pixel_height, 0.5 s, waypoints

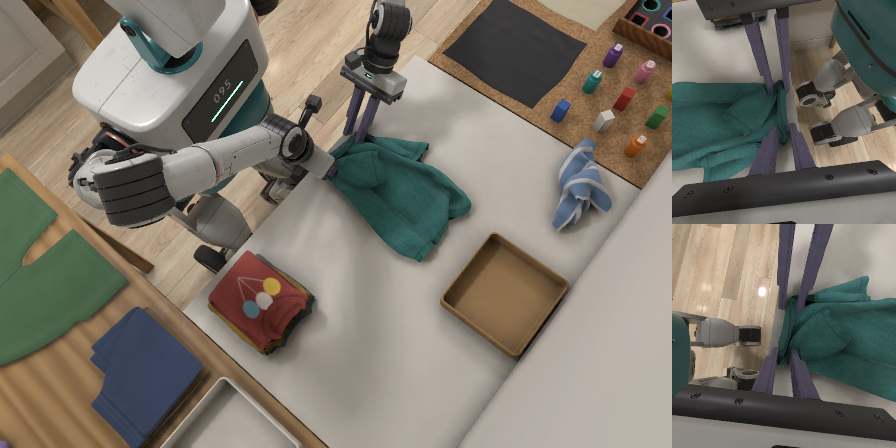R -126 1042 525, 20 95 24, 77 0 -64, 22. L -62 1040 602, -34 85 -41, -77 0 63, 22. Base. Camera 1065, -9 93 35, 100 10 0

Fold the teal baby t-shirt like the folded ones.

R318156044500500500508 L347123045500500500508 B500500500
